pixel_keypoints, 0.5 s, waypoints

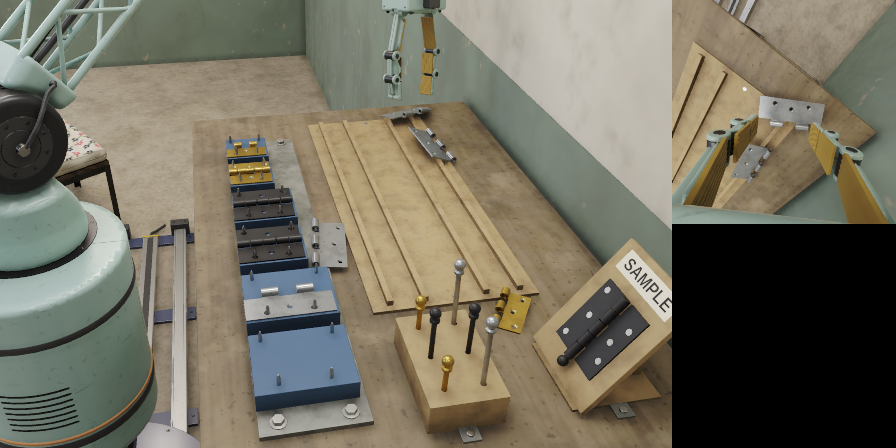R 168 -305 1508, 1 94 35, 77 -23 60, 89. Base. Camera 659, 1 -83 -56

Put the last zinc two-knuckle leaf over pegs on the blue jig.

R579212502561300503595290503 B500500500
